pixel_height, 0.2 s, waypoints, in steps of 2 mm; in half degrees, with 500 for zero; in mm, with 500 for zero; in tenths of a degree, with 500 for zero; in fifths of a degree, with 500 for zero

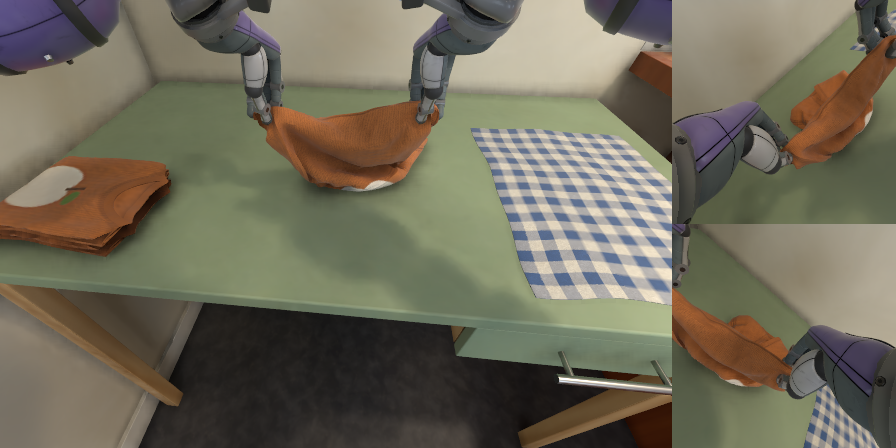R 121 200 408, 0 100 0, -5 0 100, 0, tips 16 46 121, 20 59 125, 4 57 124, -12 55 122. L -99 203 417, -1 100 -1, -26 -1 -96, 0, tips 16 -43 123, 21 -58 126, 4 -56 125, -13 -51 122. Base. Head 6 46. Camera 1145, 0 72 70, 100 0 0

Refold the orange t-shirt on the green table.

R423120473t502515493i500487495m500496498r500500500 L265117471501499499500t502480491i498515494m500505498r500500500 B501500500 E499500
